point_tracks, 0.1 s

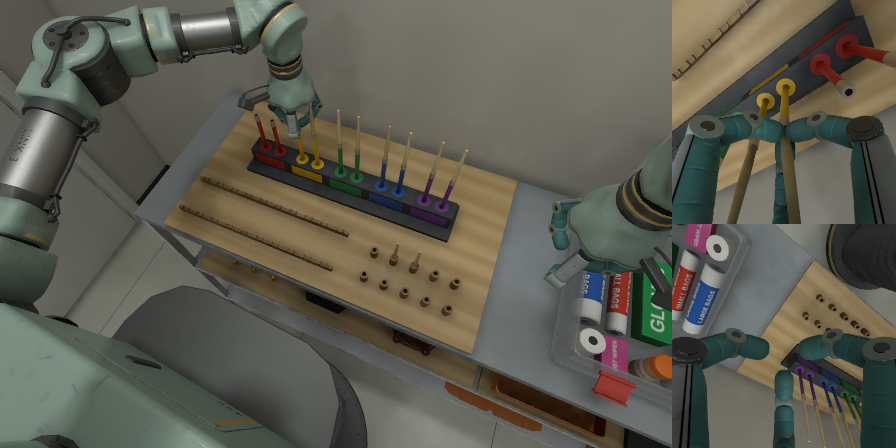R 313 51 495, 3 46 89, -94 -28 18, 29, tips 0 -23 132, 20 11 132, -19 11 132. L -81 -203 777, 4 47 88, -87 -42 27, 4, tips 0 11 131, 9 -3 130, -9 -4 130. Base. Camera 1565, -4 -46 -89
0: (625.0, 219.2, 0.389)
1: (584.9, 266.2, 0.491)
2: (546.4, 255.2, 0.500)
3: (0.000, -0.023, 0.132)
4: (0.020, 0.011, 0.132)
5: (-0.019, 0.011, 0.132)
10: (288.2, 81.9, 0.672)
11: (292.4, 125.6, 0.781)
12: (301.8, 129.5, 0.774)
13: (0.000, 0.011, 0.131)
14: (0.009, -0.003, 0.130)
15: (-0.009, -0.004, 0.130)
base: (0.000, 0.000, 0.000)

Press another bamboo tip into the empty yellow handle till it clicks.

0: (624.8, 218.7, 0.389)
1: (584.6, 265.8, 0.491)
2: (546.4, 254.9, 0.500)
4: (0.019, 0.012, 0.132)
10: (289.1, 88.5, 0.684)
11: (293.4, 131.1, 0.793)
12: (301.2, 134.4, 0.787)
13: (0.000, 0.007, 0.129)
14: (0.004, -0.002, 0.128)
15: (-0.004, -0.002, 0.128)
